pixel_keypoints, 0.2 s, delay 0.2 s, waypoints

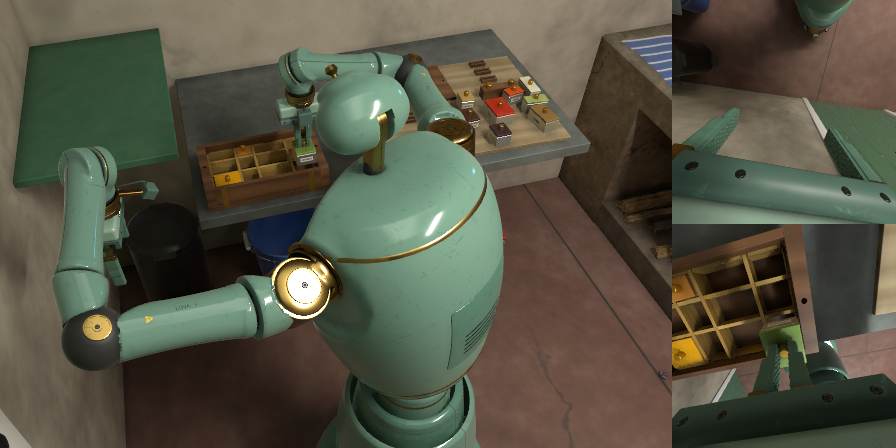R -81 -205 1575, 2 69 72, 96 -21 18, 12. L -404 58 1198, 2 70 72, 18 70 -69, 110. Base. Camera 1124, -2 -69 -72

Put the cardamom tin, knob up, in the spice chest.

R464322506462383506471380505 L268478499284584500287508500 B500500500
